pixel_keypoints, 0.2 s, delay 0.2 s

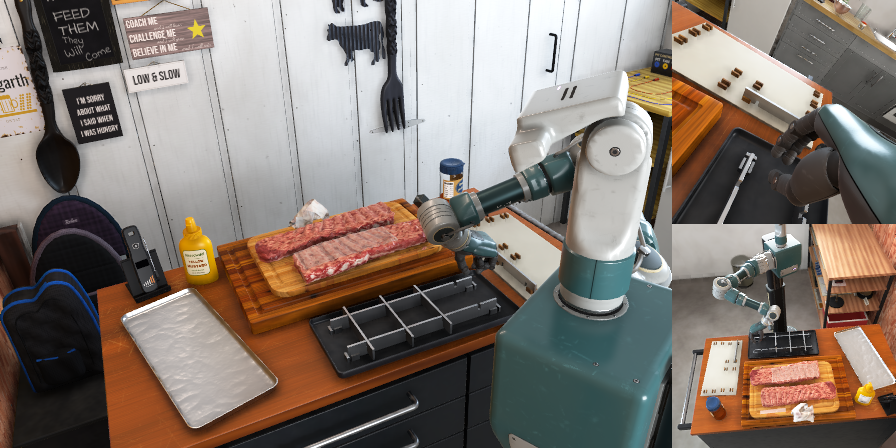R 308 101 1302, 8 75 66, 92 -31 25, 12, tips 15 33 124, 23 60 126, 6 60 126, -10 40 66, -22 40 59. Base. Camera 826, -8 -87 -48

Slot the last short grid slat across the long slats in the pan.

R673488533662548532671543530t500500500i500500500m500500500r500500500l501499501 B500500500
